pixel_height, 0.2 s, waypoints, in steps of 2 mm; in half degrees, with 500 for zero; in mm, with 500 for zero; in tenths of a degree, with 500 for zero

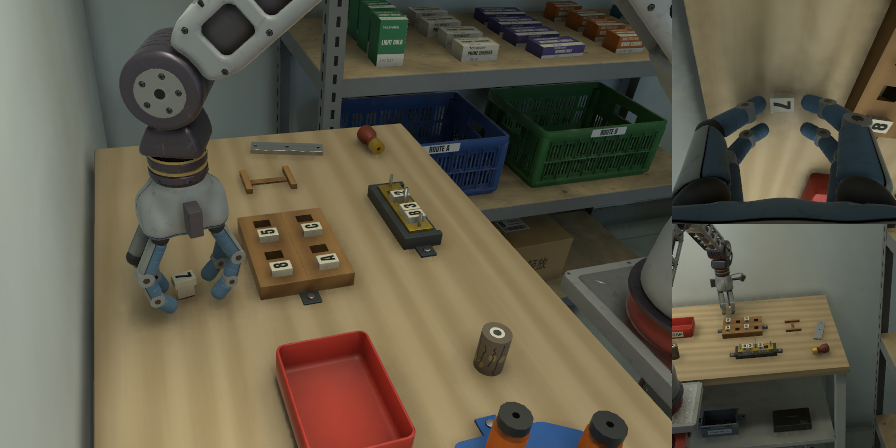R -141 469 541, 0 100 0, 88 0 47, 38, tips 18 -27 146, 18 27 146, -18 28 146, -18 -27 146. Base. Camera 1299, 4 57 82, 100 -6 0

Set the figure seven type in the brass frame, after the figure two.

R188285414500499500481t500511500i500489500m500489500r500511500 B500500500
